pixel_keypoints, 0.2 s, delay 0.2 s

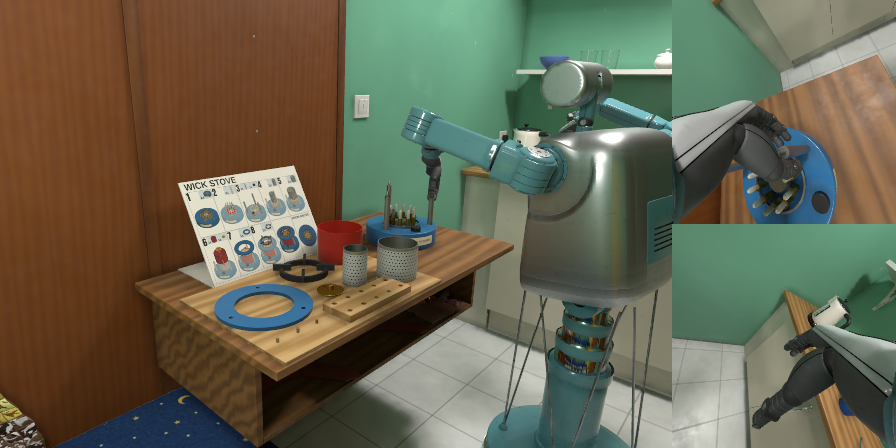R 884 -273 1853, -2 96 29, -12 -29 95, 96, tips 15 -12 123, 21 106 124, 4 106 125. L 328 -97 1631, -12 99 -8, -25 -11 -96, 33, tips 15 -22 124, 21 -70 125, 4 -70 125. Base. Camera 538, 2 -96 -29

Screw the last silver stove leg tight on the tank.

R731346500 L586405496598454506589457496t500500500i500501500m500500500 B500500500
